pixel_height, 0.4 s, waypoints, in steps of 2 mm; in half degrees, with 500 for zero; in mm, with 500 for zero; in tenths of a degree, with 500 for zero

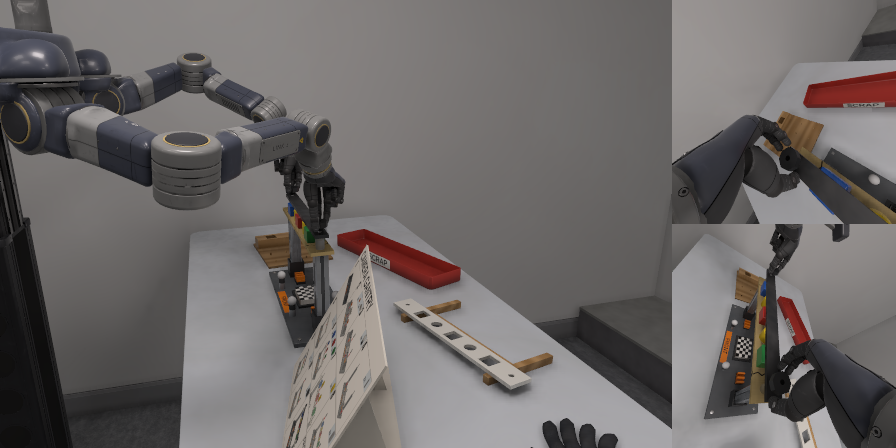R -43 316 1077, 1 100 0, 21 0 98, 41, tips 15 18 125, 24 74 126, 7 74 126, -10 42 56, -22 41 51. L -130 313 1417, -1 100 1, -22 1 -97, 41, tips 15 -18 125, 24 -74 126, 6 -74 125, -10 -42 57, -22 -40 52. Base. Camera 1340, -1 29 96, 100 2 0

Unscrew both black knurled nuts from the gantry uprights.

R318219512500574501503t500498500i500501500m500502500r500499508l501498507 L291185513500574500504t500501500i500497500m500498500r500502508l500501507 B500500500
